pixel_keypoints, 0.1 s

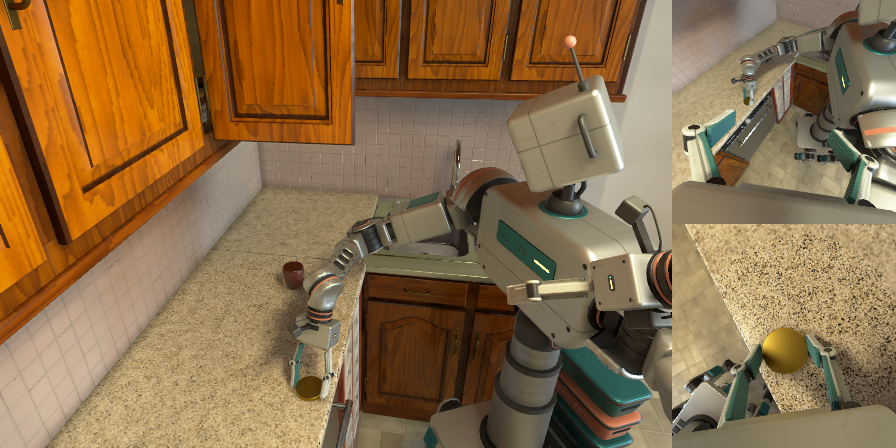R -67 408 1177, -14 98 17, -88 -20 42, 73. L 322 105 680, -26 24 93, 96 4 26, 144. Camera 932, -2 -88 -47

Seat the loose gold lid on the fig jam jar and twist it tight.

R479673501492750497454727504 L785591500
